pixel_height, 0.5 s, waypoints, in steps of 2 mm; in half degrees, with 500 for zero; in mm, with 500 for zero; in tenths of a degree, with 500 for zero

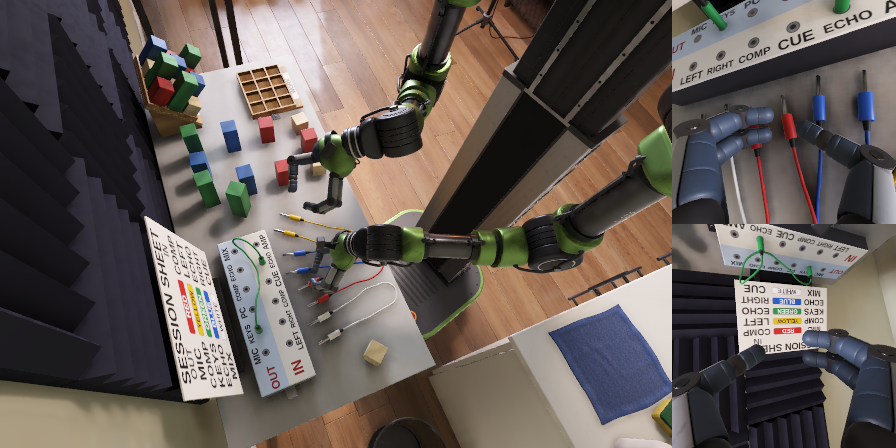R -25 680 387, -59 57 -57, 68 -3 -73, 36, tips 0 -27 129, 12 26 131, -12 26 131. L 12 936 310, -59 70 -39, -18 36 92, 22, tips 0 20 129, 12 -18 130, -12 -19 130. Base. Camera 1747, 6 89 44, 100 -7 0

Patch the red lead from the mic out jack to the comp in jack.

R298200534500500500499t500500500i500500500m500500500 L313280395500499500495t500496500i500504500m500504500 B500500500
